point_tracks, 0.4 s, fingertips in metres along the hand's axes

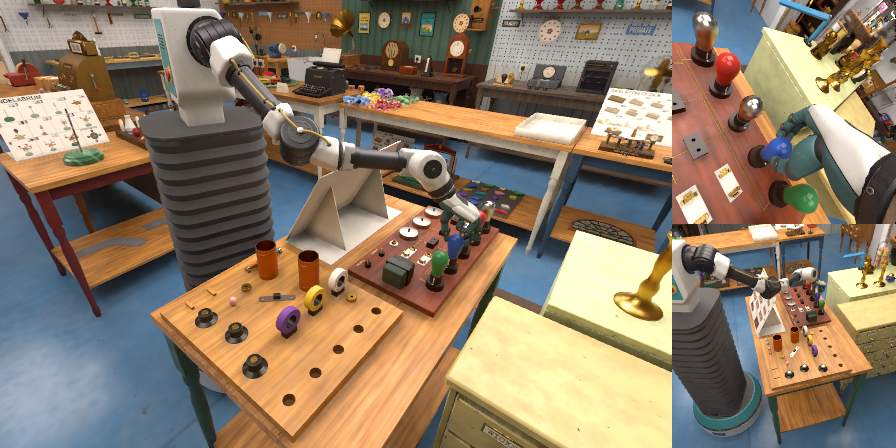R 319 37 907, -1 87 49, 99 9 -13, 29, tips 16 23 124, 24 66 125, 6 69 125, -10 43 56, -22 42 51. Base. Camera 597, 1 -86 -51
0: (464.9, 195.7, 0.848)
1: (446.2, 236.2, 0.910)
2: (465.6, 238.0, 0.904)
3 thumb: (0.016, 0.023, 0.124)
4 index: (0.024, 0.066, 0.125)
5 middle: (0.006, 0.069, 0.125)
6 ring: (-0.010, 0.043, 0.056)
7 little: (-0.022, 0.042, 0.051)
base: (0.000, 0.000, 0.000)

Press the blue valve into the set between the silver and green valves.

0: (463.5, 199.5, 0.852)
1: (448.2, 239.8, 0.913)
2: (461.2, 241.0, 0.909)
3 thumb: (0.018, 0.056, 0.112)
4 index: (0.022, 0.050, 0.120)
5 middle: (0.005, 0.052, 0.118)
6 ring: (-0.011, 0.043, 0.055)
7 little: (-0.021, 0.041, 0.051)
